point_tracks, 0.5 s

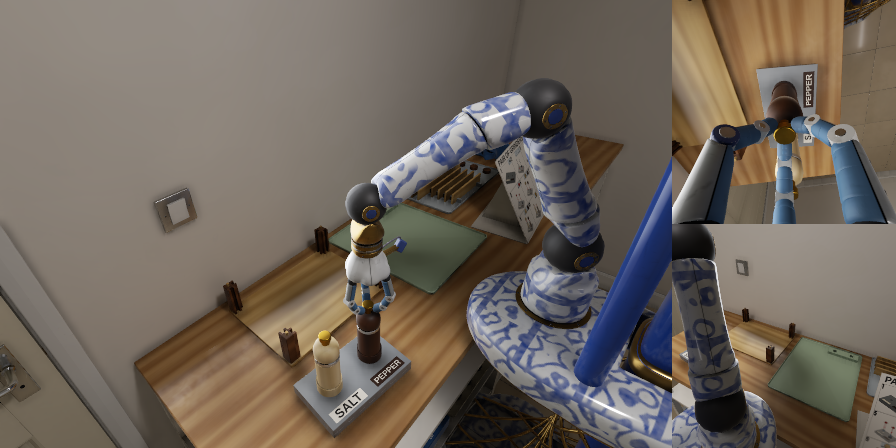R 68 172 826, 6 83 56, 11 55 -83, 20, tips 0 -17 146, 16 9 146, -16 10 146. Base. Camera 812, -6 -82 -56
0: (366.2, 259.9, 0.759)
1: (365.3, 296.6, 0.842)
2: (368.5, 310.1, 0.810)
3: (0.000, -0.017, 0.146)
4: (0.016, 0.009, 0.146)
5: (-0.016, 0.010, 0.146)
base: (0.000, 0.000, 0.000)

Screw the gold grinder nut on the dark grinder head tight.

0: (365.6, 260.0, 0.758)
1: (371.1, 300.6, 0.831)
2: (361.8, 305.8, 0.820)
3: (0.000, -0.003, 0.140)
4: (0.000, 0.000, 0.136)
5: (0.000, -0.002, 0.136)
